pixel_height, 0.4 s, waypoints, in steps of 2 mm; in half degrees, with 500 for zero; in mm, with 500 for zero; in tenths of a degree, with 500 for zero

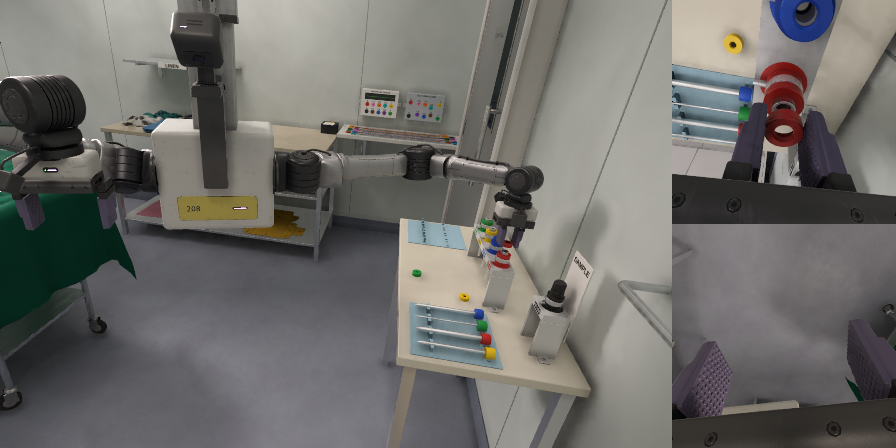R -395 280 549, 0 100 0, -98 0 -19, 94. L 509 465 939, -1 100 -7, 99 0 -15, 29. Base. Camera 1464, 3 43 90, 100 -7 0

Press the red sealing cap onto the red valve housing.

R072217592 L505245491491500502471 B500500500
